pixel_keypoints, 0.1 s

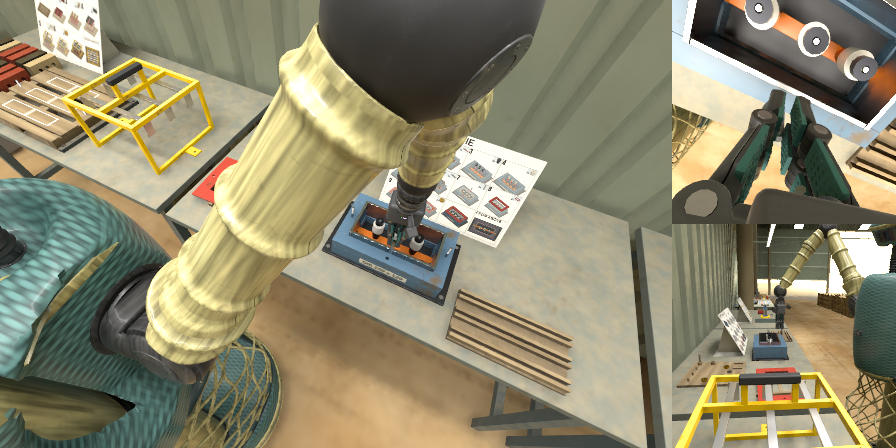R 159 31 826, -5 57 82, 96 26 -12, 9. Base. Camera 863, 5 -57 -82

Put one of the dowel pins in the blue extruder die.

R567482518553520516561523517 B500500500
